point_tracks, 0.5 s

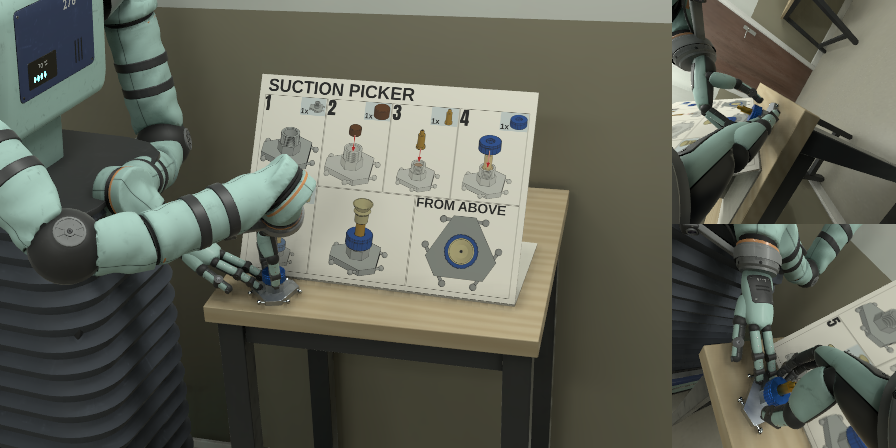R -92 70 1620, 5 89 45, -18 -44 88, 39, tips 12 14 104, 20 65 106, 5 65 105. L -181 100 1686, 23 77 60, -93 -2 38, 25, tips 47 -87 63, 22 -121 81, 3 -129 86. Base. Camera 827, -5 -89 -45
0: (264.8, 196.7, 1.565)
1: (274.2, 281.3, 1.594)
2: (268.9, 261.9, 1.645)
3: (0.012, 0.014, 0.104)
4: (0.020, 0.065, 0.106)
5: (0.005, 0.065, 0.105)
10: (190.3, 228.0, 1.614)
11: (201.5, 288.6, 1.694)
12: (228.1, 289.8, 1.677)
13: (0.047, -0.087, 0.063)
14: (0.022, -0.121, 0.081)
15: (0.003, -0.129, 0.086)
base: (0.000, 0.000, 0.000)

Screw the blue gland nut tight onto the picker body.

0: (266.8, 196.6, 1.565)
1: (278.5, 280.6, 1.595)
2: (267.4, 262.3, 1.644)
4: (0.020, 0.064, 0.106)
5: (0.005, 0.064, 0.105)
10: (198.6, 238.9, 1.620)
11: (206.4, 296.2, 1.703)
12: (224.4, 299.0, 1.693)
14: (0.028, -0.092, 0.101)
15: (0.005, -0.115, 0.099)
